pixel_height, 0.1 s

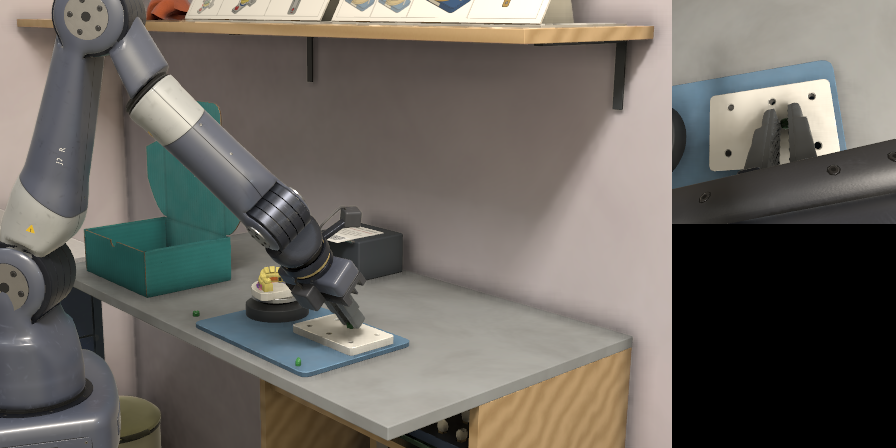R 20 434 1330, 43 76 48, 74 0 -67, 11. Camera 480, 0 22 98, 100 0 0

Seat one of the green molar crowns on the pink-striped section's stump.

R341296072496486502497
